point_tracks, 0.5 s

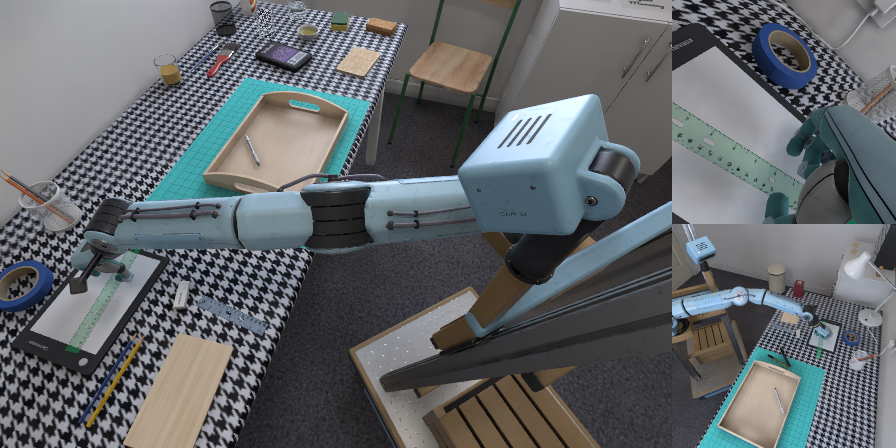R -487 115 783, -1 58 82, -98 -17 11, 24, tips 16 20 106, 17 74 107, 6 44 74, -10 40 66, -21 39 59. Camera 729, 0 -58 -81
0: (78.5, 247.1, 0.685)
1: (119.3, 278.1, 0.780)
2: (100.9, 274.3, 0.785)
3: (0.016, 0.020, 0.106)
4: (0.017, 0.074, 0.107)
5: (0.006, 0.044, 0.074)
6: (-0.010, 0.040, 0.066)
7: (-0.021, 0.039, 0.059)

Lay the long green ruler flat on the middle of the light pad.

0: (79.7, 246.0, 0.686)
1: (120.7, 277.0, 0.781)
2: (102.2, 273.3, 0.786)
